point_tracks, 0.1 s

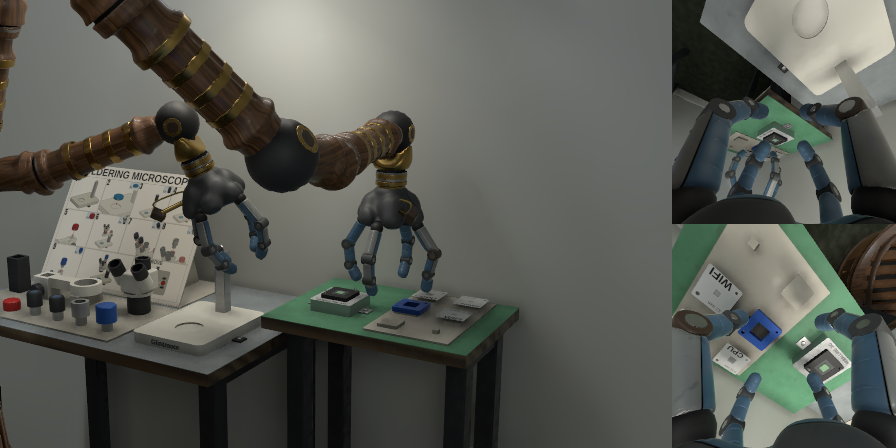R 102 104 1746, -2 98 22, -88 -12 46, 126, tips 0 -78 179, 70 0 179, 0 68 179, -68 0 179. L -182 59 1747, 40 88 27, -81 19 56, 67, tips 0 44 178, 43 0 179, 0 -43 178, -43 0 179. Base. Camera 1367, 1 -97 -23
0: (389.2, 216.0, 1.719)
1: (422.3, 282.1, 1.712)
2: (353.9, 271.0, 1.780)
3: (0.000, -0.078, 0.179)
4: (0.070, 0.000, 0.179)
5: (0.000, 0.068, 0.179)
6: (-0.068, 0.000, 0.179)
10: (214.2, 199.0, 1.714)
11: (224.5, 257.5, 1.771)
12: (258.1, 249.7, 1.723)
13: (0.000, 0.044, 0.178)
14: (0.043, 0.000, 0.179)
15: (0.000, -0.043, 0.178)
16: (-0.043, 0.000, 0.179)
base: (0.000, 0.000, 0.000)

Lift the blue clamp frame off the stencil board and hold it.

0: (403.0, 219.0, 1.717)
1: (432.3, 284.2, 1.715)
2: (371.8, 274.7, 1.774)
3: (0.000, -0.069, 0.179)
4: (0.058, 0.000, 0.179)
5: (0.000, 0.056, 0.179)
6: (-0.056, 0.000, 0.179)
10: (214.1, 199.0, 1.714)
11: (224.4, 257.5, 1.771)
12: (258.1, 249.7, 1.723)
14: (0.043, 0.000, 0.178)
16: (-0.044, 0.000, 0.179)
